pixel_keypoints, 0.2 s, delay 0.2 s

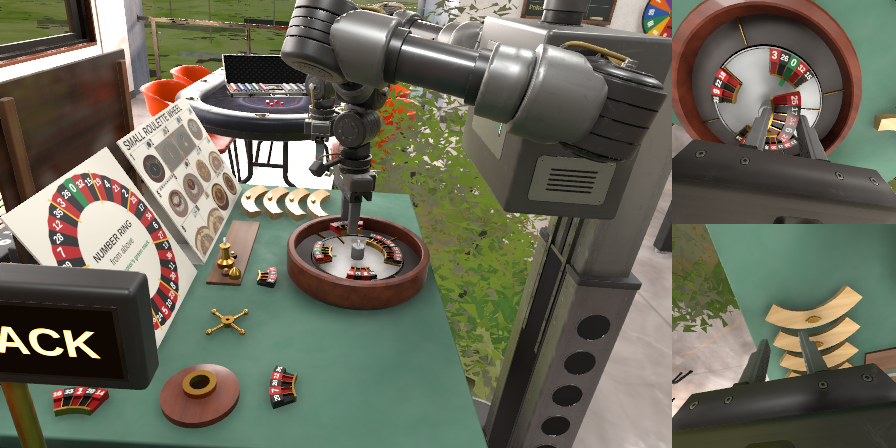R -46 -175 1325, -6 89 44, -2 44 -90, 41. L 28 -2 1015, -7 90 44, -29 -44 85, 36. Base. Camera 557, 6 -89 -45

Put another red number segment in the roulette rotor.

R485342500 L523416552518489535519494565 B500500500
